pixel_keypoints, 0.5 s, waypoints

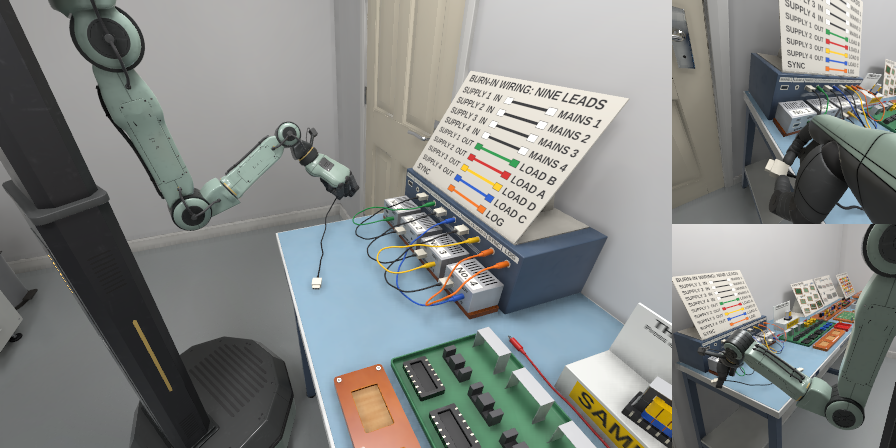R 22 -96 1066, 21 63 74, 85 26 -46, 7, tips 22 37 128, 24 74 131, 8 54 75, -13 52 67. Base. Camera 547, -4 -85 -53

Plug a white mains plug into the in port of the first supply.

R510429468521472456523476454t502522489i505478486m500500500r500500500
